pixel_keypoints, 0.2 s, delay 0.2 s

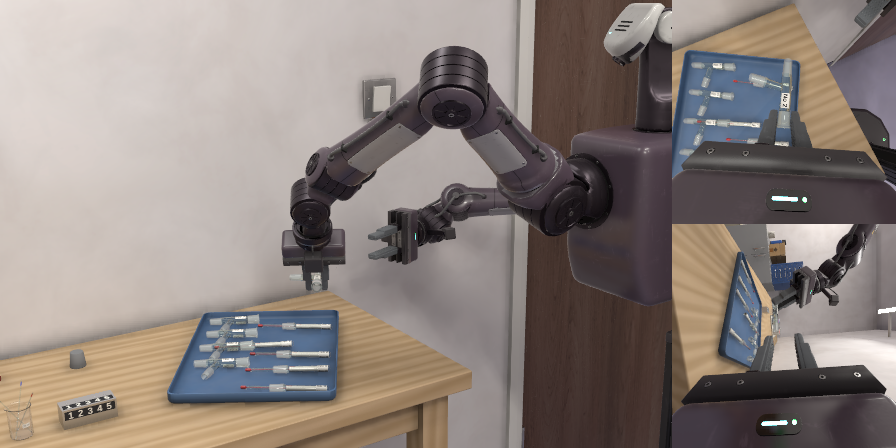R 80 45 1730, -65 21 -73, -3 -97 -25, 30. L -36 109 1572, 3 70 71, 100 -3 -2, 18. Camera 633, -3 -97 -25

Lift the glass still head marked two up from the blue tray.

R571513497 L481496523503563516494562521
